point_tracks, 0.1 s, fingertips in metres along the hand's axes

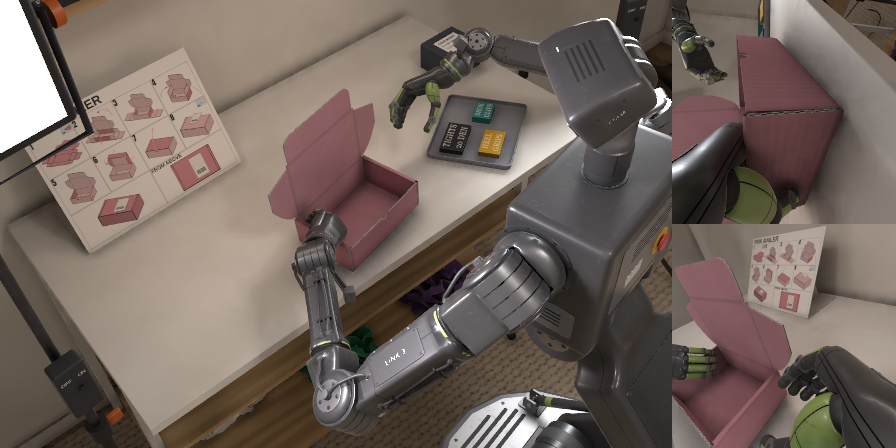R 167 -219 1682, -20 98 0, -93 -19 30, 52, tips 15 13 124, 21 80 126, 4 80 125, -13 81 122, -27 83 109. L -43 34 1628, -43 11 90, -66 64 -40, 4, tips 15 -36 123, 22 -54 125, 4 -55 124, -12 -56 121, -28 -56 110. Base. Camera 2017, -9 -69 -72
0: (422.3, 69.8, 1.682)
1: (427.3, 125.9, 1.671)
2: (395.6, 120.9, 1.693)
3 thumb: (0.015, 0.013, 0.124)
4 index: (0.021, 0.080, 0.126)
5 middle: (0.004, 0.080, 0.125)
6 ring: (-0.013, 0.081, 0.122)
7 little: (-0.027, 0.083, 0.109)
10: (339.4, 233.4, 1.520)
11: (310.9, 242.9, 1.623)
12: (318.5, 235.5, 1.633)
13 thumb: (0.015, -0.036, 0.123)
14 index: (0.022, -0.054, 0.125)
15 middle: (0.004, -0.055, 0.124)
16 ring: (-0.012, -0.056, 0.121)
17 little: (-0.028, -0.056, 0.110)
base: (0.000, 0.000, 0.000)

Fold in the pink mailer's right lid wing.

0: (421.3, 70.1, 1.681)
1: (426.3, 126.3, 1.670)
2: (394.7, 121.3, 1.692)
6 ring: (-0.013, 0.082, 0.122)
10: (338.2, 234.3, 1.520)
11: (310.6, 242.9, 1.623)
12: (316.9, 236.8, 1.631)
13 thumb: (0.017, -0.060, 0.113)
14 index: (0.020, -0.040, 0.119)
15 middle: (0.004, -0.052, 0.123)
16 ring: (-0.012, -0.055, 0.120)
17 little: (-0.026, -0.053, 0.109)
base: (0.000, 0.000, -0.001)
